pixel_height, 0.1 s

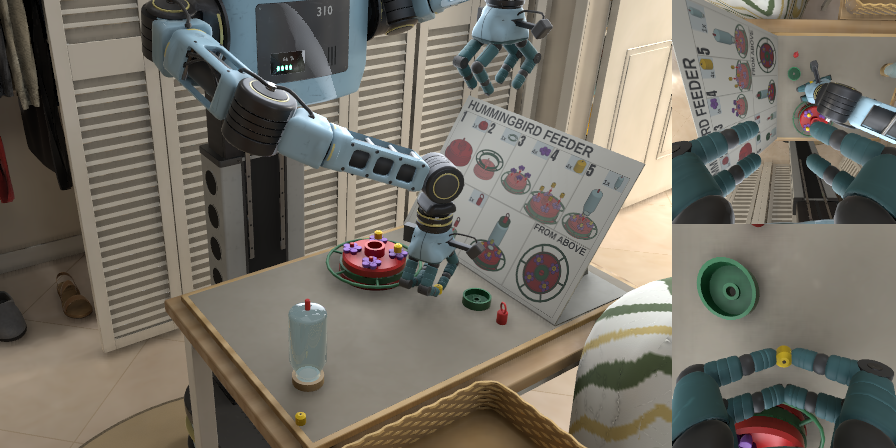R 171 679 1040, 0 100 0, -57 0 -82, 9, tips 19 -12 108, 19 13 109, -19 6 104, -19 -5 105. L 259 333 1107, 0 100 0, -83 0 -55, 45, tips 19 31 115, 19 -31 115, -19 -31 115, -19 31 115. Base. Camera 711, 1 46 89, 100 -1 0

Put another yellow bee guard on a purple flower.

R409265074500479500491t500508495i500488492m500497497r500504497 L493089378500500500501t500501500i500500500m500500500r500500500 B500500500
